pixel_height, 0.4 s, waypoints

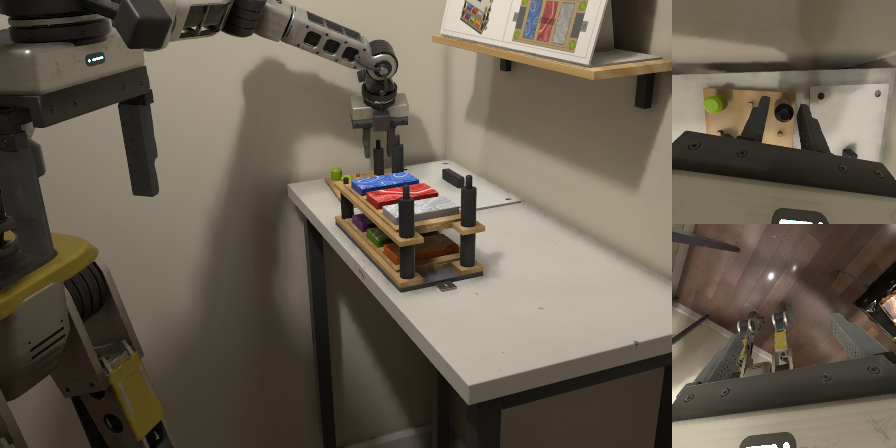R -186 170 488, 0 100 0, -37 0 -93, 110. L 67 406 1427, -2 94 34, 100 0 7, 36. Base. Camera 465, -2 37 93, 100 5 0

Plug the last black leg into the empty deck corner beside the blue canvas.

R094205295 L378153052500501500500 B500500500
